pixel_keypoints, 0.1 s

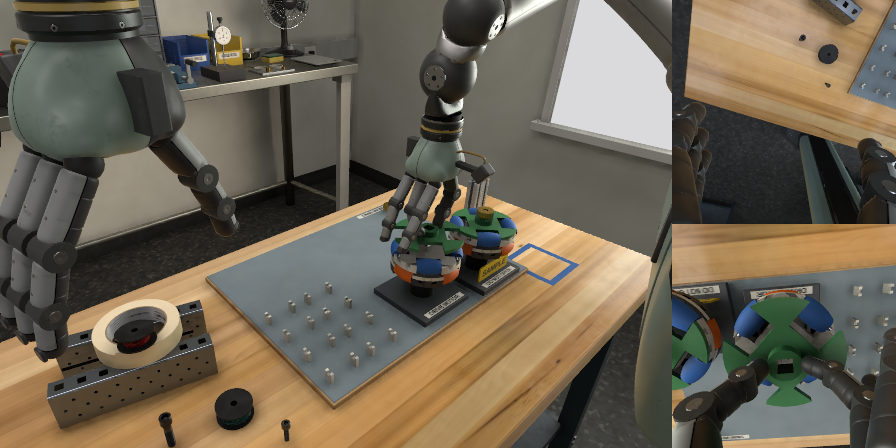R 152 -1 729, 0 88 48, -77 31 -56, 26, tips 0 -22 145, 23 88 141, 0 22 146, -23 78 145. L -135 25 314, 0 87 49, 58 -39 71, 126, tips 0 76 145, 23 -74 147, 0 -74 147, -23 -74 147. Base. Camera 513, 0 -87 -49

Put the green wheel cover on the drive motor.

R600403508597502502585511513t500512496i500500500m500481493r500501500 L264289500 B500500500
